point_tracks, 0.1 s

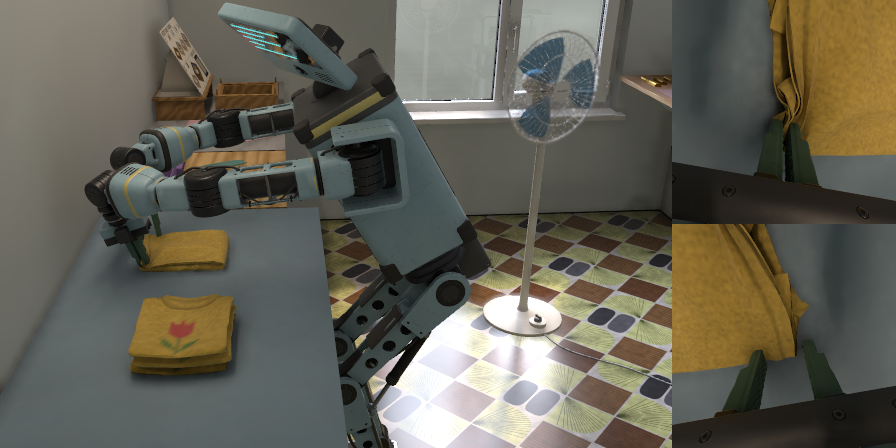R -502 25 2015, 17 91 38, -98 18 1, 38. L -484 90 1873, 32 83 45, 95 -31 -9, 5. Base. Camera 853, 0 -92 -40
0: (136.3, 191.0, 1.969)
1: (159.1, 230.2, 2.014)
2: (138.1, 234.2, 2.015)
10: (120.5, 218.8, 1.818)
11: (146.5, 257.4, 1.871)
12: (137.3, 260.4, 1.874)
base: (0.000, 0.000, 0.000)

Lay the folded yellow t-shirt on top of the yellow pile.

0: (136.4, 191.7, 1.970)
1: (159.2, 230.9, 2.015)
2: (138.1, 234.9, 2.016)
10: (120.6, 218.9, 1.819)
11: (145.7, 257.8, 1.872)
12: (138.4, 260.2, 1.874)
